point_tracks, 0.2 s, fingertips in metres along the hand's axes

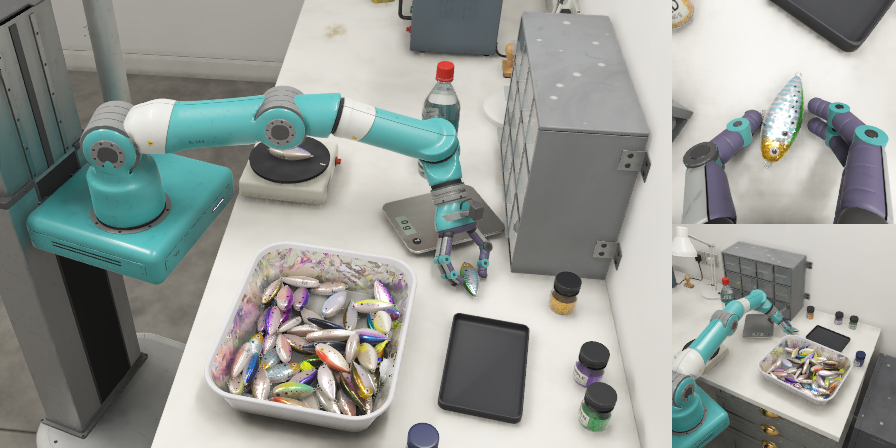R 226 85 1333, 24 97 -1, -90 22 -37, 37, tips 0 -26 122, 10 25 123, -10 26 123. Camera 936, 0 -77 -64
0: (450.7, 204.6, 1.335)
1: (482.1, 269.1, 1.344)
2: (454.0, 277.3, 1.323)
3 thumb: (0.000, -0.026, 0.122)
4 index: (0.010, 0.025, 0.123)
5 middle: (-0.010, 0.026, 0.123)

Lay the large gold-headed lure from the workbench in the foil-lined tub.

0: (450.8, 204.6, 1.335)
1: (480.2, 269.7, 1.342)
2: (456.2, 276.8, 1.324)
3 thumb: (0.000, -0.020, 0.122)
4 index: (0.010, 0.021, 0.123)
5 middle: (-0.010, 0.021, 0.123)
